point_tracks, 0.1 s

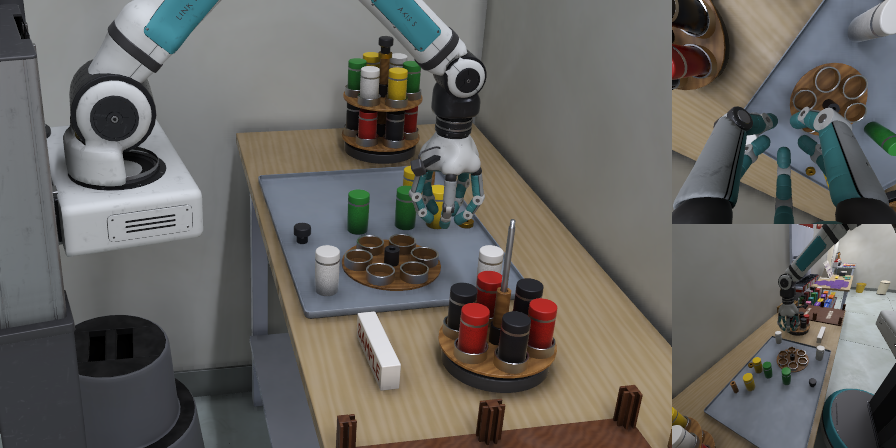R 185 -18 1619, -4 88 47, 4 -46 88, 36, tips 0 -26 147, 25 -8 147, 16 21 146, -15 21 147, -25 -8 147. Base. Camera 873, 3 -89 -46
0: (450.0, 147.7, 1.563)
1: (443.9, 219.8, 1.594)
2: (441.9, 204.9, 1.643)
3: (0.000, -0.026, 0.147)
4: (0.025, -0.008, 0.147)
5: (0.016, 0.021, 0.146)
6: (-0.015, 0.021, 0.147)
7: (-0.025, -0.008, 0.147)
base: (0.000, 0.000, 0.000)

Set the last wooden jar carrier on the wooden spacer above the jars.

0: (423.7, 141.9, 1.599)
1: (418.3, 212.7, 1.629)
2: (417.3, 198.5, 1.680)
7: (-0.025, -0.008, 0.146)
